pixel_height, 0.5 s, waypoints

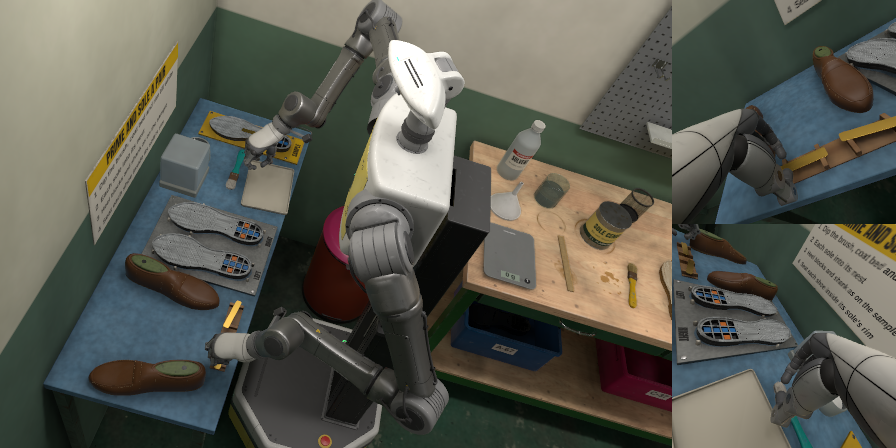R 76 1336 1267, 0 100 -1, -87 0 -49, 4, tips 17 36 122, 19 65 124, 7 47 80, -11 43 71. L 51 1404 664, -4 100 9, 100 4 -4, 7, tips 17 -34 122, 19 -67 123, 7 -47 80, -11 -43 71. Base. Camera 1439, 18 76 62, 97 -24 0

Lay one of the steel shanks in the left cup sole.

R257166103500500500501t500500500i500500500m500500500r500500500 L221353006500499500499t500499500i500499500m500500500r500500501 B500500500
